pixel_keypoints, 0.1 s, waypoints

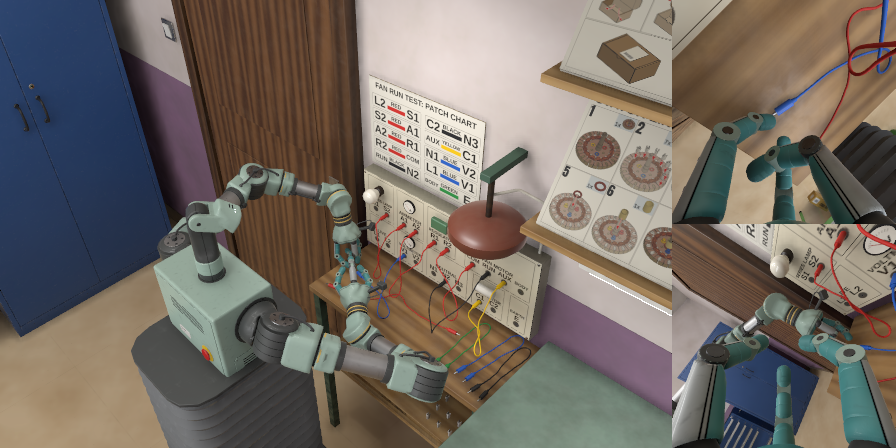R 46 127 1963, -9 -73 68, 6 68 73, 40, tips 0 -29 147, 24 14 147, -24 14 146. L 60 129 2220, 24 90 38, 47 23 -85, 29, tips 0 -29 103, 17 -10 147, -17 -10 147. Base. Camera 1551, -7 -77 -63

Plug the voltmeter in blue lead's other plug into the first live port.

R519611500t500500500i500500500m500500500 L513518503524568505518563501i501500500m499500499 B500500499
